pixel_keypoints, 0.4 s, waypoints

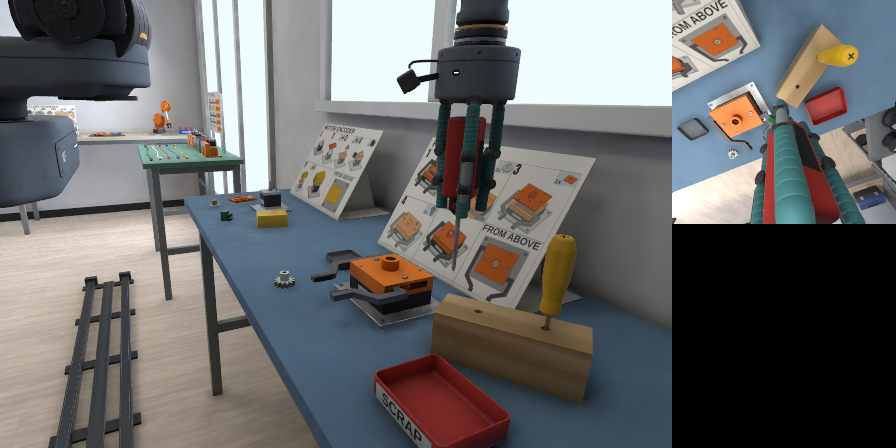R 176 -30 579, -2 96 28, 71 22 -68, 47. Base. Camera 1199, 2 -96 -29

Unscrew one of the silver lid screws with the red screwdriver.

R588331622567445605596454626 B500500500
